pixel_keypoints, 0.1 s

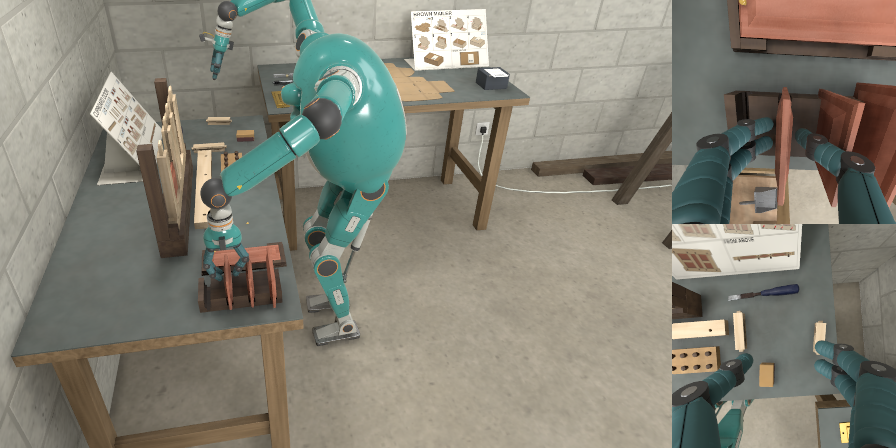R -473 -594 2039, -31 81 50, -17 -56 81, 68, tips 0 -43 145, 12 42 146, -12 42 146. L -278 123 1334, -1 82 57, 98 -10 16, 23, tips 0 21 145, 12 -20 147, -12 -20 147. Base. Camera 1703, 1 -82 -57

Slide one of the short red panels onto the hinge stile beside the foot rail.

R385228500379279498379266502i500500500 L386513500398569499385571500t500496500i500506500m500504500 B500500500
